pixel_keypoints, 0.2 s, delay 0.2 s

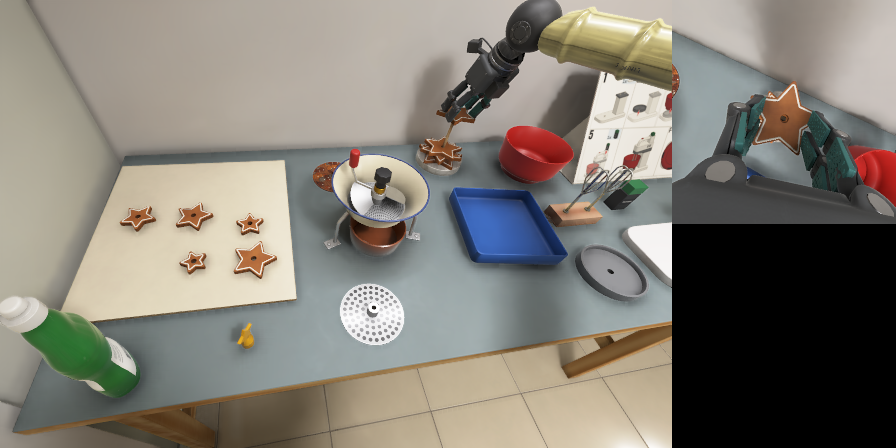R 314 -290 779, -19 31 93, 95 -19 26, 58. Base. Camera 555, 8 -65 -76

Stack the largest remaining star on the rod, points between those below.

R653279511611335511634331508 B500500500
